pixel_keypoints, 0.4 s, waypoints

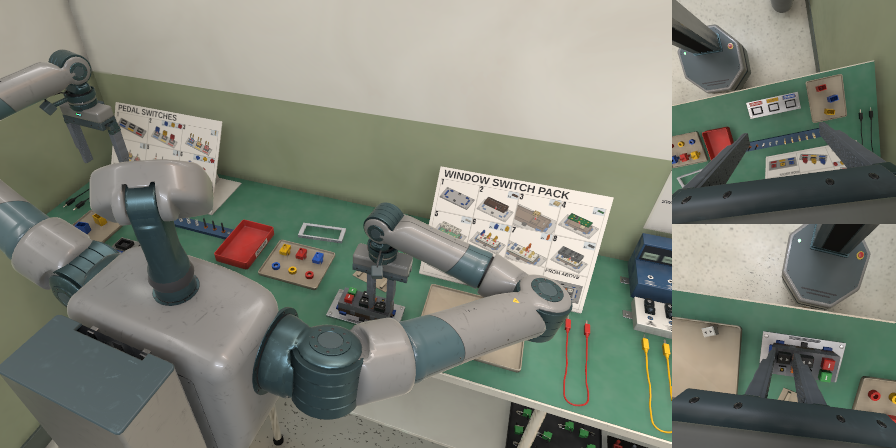R 110 196 1205, 3 77 64, -93 -21 29, 32. L -607 -162 1295, 3 77 64, -91 -25 34, 128. Base. Camera 992, -3 -77 -64

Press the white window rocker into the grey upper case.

R545562495555618494532609496 L256346500251399500293416500 B500500500
